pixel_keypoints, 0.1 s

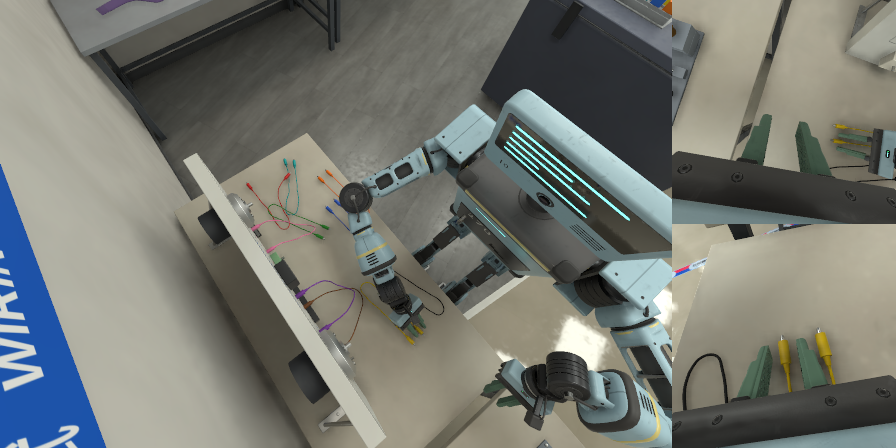R 283 361 1051, 52 74 42, -72 65 -26, 30. L 401 431 770, -31 60 74, -66 -69 29, 30. Base. Camera 1133, -1 -37 -93

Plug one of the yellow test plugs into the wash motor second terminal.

R566622506586647505576663505 L694738499649741499665766499
